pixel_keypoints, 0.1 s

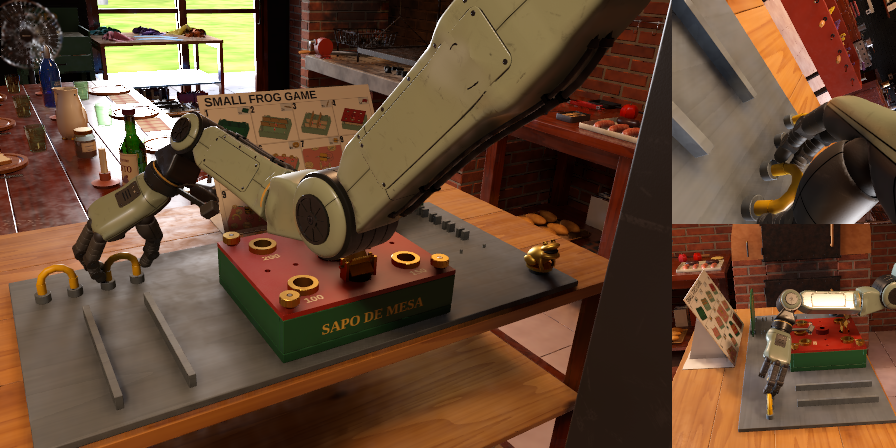R -359 67 1011, -22 71 67, -87 17 -47, 55, tips 19 19 148, 31 95 150, 8 92 150, -14 48 80. Base. Camera 522, 3 -92 -39

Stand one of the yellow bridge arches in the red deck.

R286482500309552499266565501t500500500i500499500m500496500r500500500
